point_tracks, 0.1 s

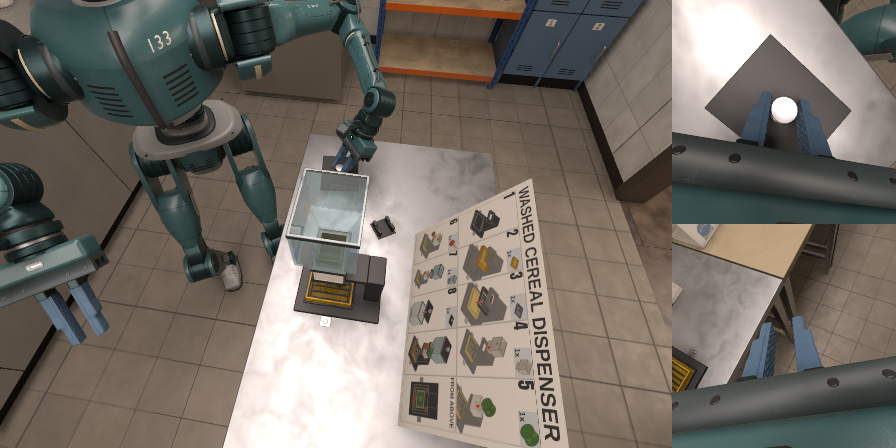R -344 146 437, 33 91 23, -90 38 -23, 20. L 11 -155 882, -44 64 63, -46 -76 45, 27. Base. Camera 708, 0 -51 -86
0: (39.2, 251.1, 0.409)
1: (102.1, 322.1, 0.442)
2: (71.2, 335.3, 0.433)
10: (360.2, 132.3, 0.807)
11: (335.2, 161.9, 0.892)
12: (343.0, 173.3, 0.871)
base: (0.000, 0.000, 0.000)

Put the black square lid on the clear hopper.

0: (39.2, 251.2, 0.409)
1: (102.1, 322.1, 0.442)
2: (71.2, 335.3, 0.433)
10: (360.3, 131.6, 0.805)
11: (337.4, 164.6, 0.885)
12: (340.7, 169.5, 0.876)
